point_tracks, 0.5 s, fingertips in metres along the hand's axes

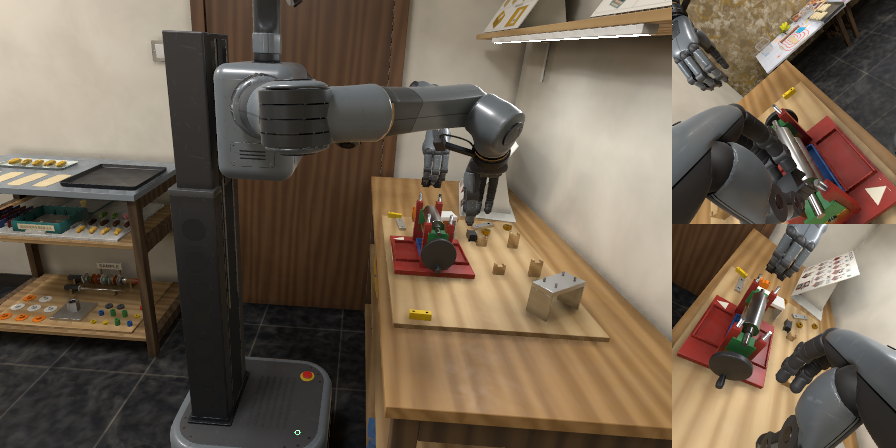R 275 -25 893, -3 93 37, 31 -35 88, 53, tips 17 12 124, 27 81 125, 6 82 125, -16 82 121. L 255 -129 1209, -4 93 37, 10 -37 92, 18, tips 17 -28 124, 25 -63 124, 6 -61 125, -14 -59 121. Base. Camera 1283, 4 -93 -37
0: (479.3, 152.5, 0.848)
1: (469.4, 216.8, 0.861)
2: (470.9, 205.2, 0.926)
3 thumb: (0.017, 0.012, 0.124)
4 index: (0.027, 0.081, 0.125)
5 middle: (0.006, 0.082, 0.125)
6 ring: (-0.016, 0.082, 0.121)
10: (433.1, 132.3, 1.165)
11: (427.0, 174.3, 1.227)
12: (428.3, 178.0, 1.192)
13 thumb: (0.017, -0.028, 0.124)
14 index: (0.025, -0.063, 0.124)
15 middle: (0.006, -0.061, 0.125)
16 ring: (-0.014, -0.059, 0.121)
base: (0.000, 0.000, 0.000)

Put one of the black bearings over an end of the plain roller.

0: (479.3, 152.5, 0.849)
1: (469.4, 216.7, 0.861)
2: (470.9, 205.1, 0.926)
4 index: (0.027, 0.082, 0.124)
10: (432.6, 135.8, 1.167)
11: (426.7, 178.3, 1.222)
12: (427.5, 180.6, 1.201)
13 thumb: (0.018, -0.044, 0.119)
14 index: (0.024, -0.054, 0.122)
15 middle: (0.006, -0.056, 0.123)
16 ring: (-0.014, -0.056, 0.121)
